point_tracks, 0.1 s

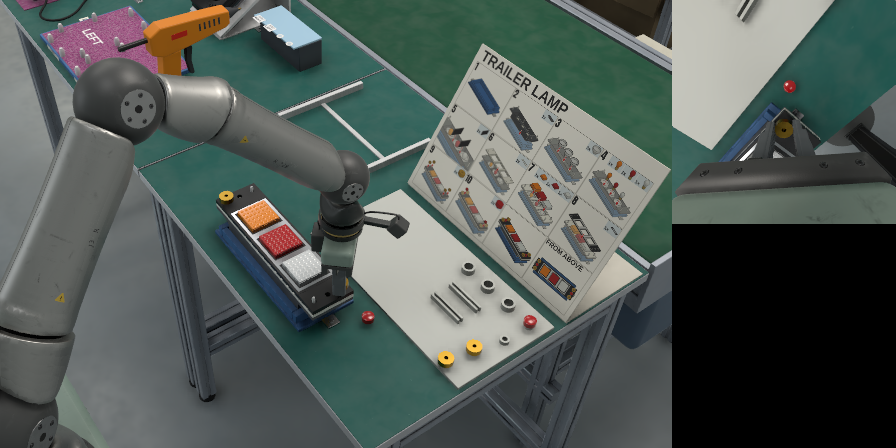R 7 91 1343, -1 71 70, -14 70 -70, 24. Base. Camera 1089, 1 -71 -70
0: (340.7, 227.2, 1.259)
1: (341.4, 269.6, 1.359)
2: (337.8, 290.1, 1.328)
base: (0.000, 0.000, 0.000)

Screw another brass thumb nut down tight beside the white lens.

0: (340.6, 227.5, 1.259)
1: (345.9, 272.6, 1.356)
2: (333.2, 287.6, 1.333)
